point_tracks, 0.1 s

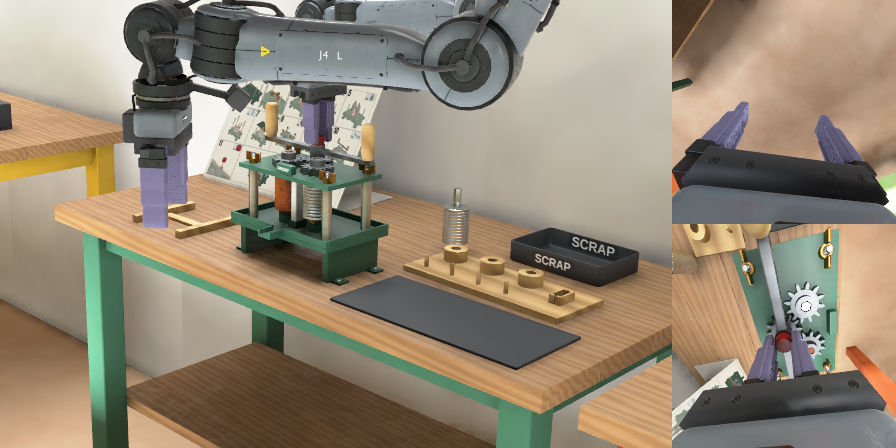R -32 -159 2013, -2 95 30, -70 20 -68, 23. L -205 -23 1350, -2 96 29, -9 29 -95, 94. Camera 673, 2 -96 -29
0: (318.1, 67.9, 1.976)
1: (325.5, 132.6, 2.027)
2: (308.4, 136.1, 1.998)
10: (162.4, 106.0, 1.314)
11: (153.5, 217.8, 1.295)
12: (175.3, 191.7, 1.404)

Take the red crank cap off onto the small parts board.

0: (319.3, 60.3, 1.969)
1: (324.4, 126.0, 2.016)
2: (311.6, 128.5, 1.994)
10: (162.5, 105.9, 1.314)
11: (153.6, 217.7, 1.295)
12: (175.4, 191.6, 1.404)
